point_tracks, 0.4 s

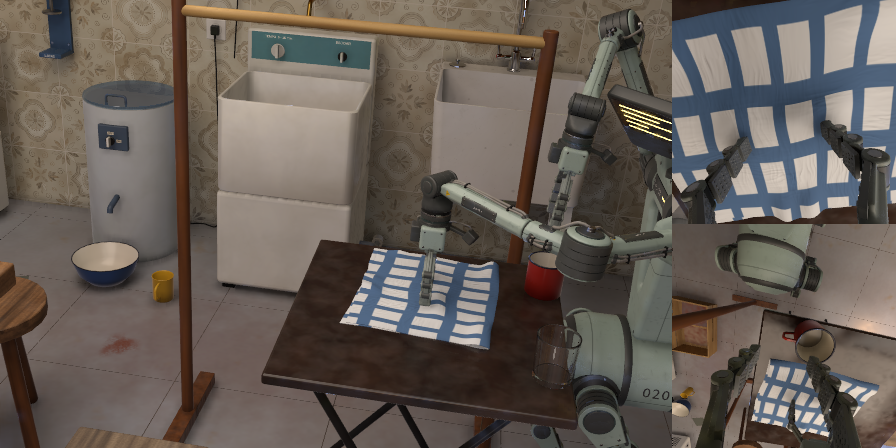R 477 -23 1834, -16 89 43, -17 41 -90, 70. L 195 141 1809, -6 91 42, -17 40 -90, 100. Camera 1664, 6 -91 -42
0: (569.1, 161.7, 1.782)
1: (552.5, 204.3, 1.874)
2: (555.1, 220.5, 1.794)
10: (431.8, 238.3, 1.759)
11: (423.7, 302.0, 1.755)
12: (427.7, 275.6, 1.863)

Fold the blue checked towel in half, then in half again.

0: (568.9, 161.8, 1.782)
1: (552.4, 204.4, 1.874)
2: (555.0, 220.6, 1.794)
10: (431.4, 230.0, 1.749)
11: (423.8, 293.0, 1.750)
12: (427.6, 268.8, 1.849)
